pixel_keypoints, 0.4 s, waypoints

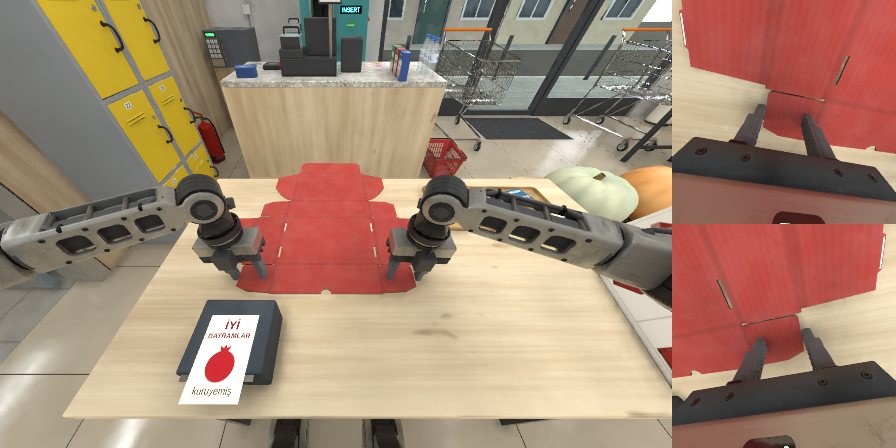R 150 109 491, -7 70 71, 100 5 5, 51. L -191 108 492, 8 70 71, 100 -5 -6, 51. Base. Head 0 45. Camera 439, 0 -71 -71

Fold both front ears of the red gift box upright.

R585516490550569491579572492 L392515489429569491400571491 B500500500
